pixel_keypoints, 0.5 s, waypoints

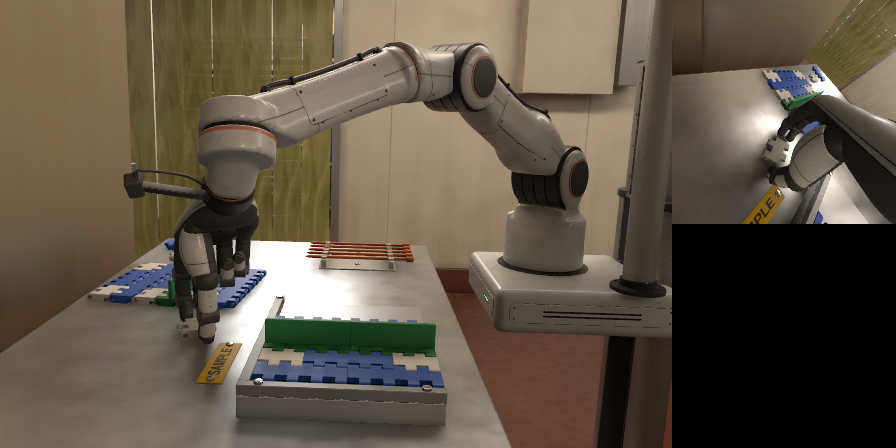R -187 129 860, -2 98 19, -38 -18 90, 64, tips 22 24 177, 34 109 178, 9 109 178, -14 57 94, -31 56 85. Base. Camera 315, 2 -98 -19

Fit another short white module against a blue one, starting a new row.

R363513501369649518361631485t500506500i500490500m500490500r500500500l501499500 B500500500
